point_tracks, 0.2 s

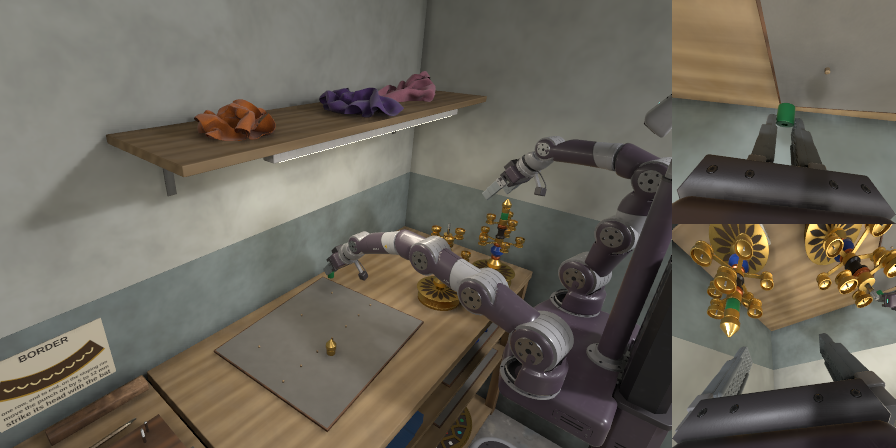R 530 -106 1324, -35 49 80, -83 22 -50, 94. L -19 163 1455, -44 45 77, -77 26 -59, 23. Base. Camera 843, 2 -90 -43
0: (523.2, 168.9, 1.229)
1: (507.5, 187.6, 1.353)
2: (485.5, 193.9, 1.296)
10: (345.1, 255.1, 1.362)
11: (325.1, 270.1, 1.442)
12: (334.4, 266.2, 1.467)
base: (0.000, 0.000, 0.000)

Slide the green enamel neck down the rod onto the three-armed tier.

0: (523.3, 168.9, 1.229)
1: (507.5, 187.6, 1.353)
2: (485.5, 193.9, 1.296)
10: (352.1, 244.6, 1.339)
11: (334.2, 259.4, 1.427)
12: (338.6, 257.6, 1.439)
